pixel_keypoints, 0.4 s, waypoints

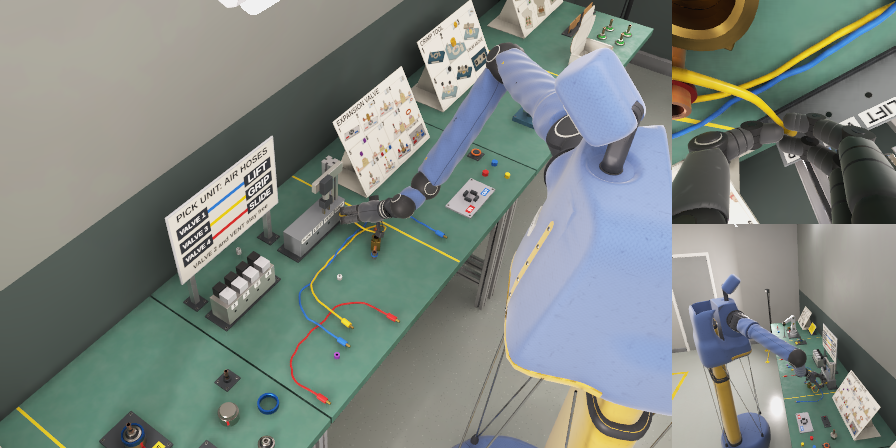R 40 -24 2349, -62 11 78, -78 4 -62, 0, tips 0 -12 160, 15 8 161, -15 5 160. Camera 1699, 0 -70 -71

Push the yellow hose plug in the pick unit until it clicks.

R531477503509483503505484503t500520485i500483489m500487491
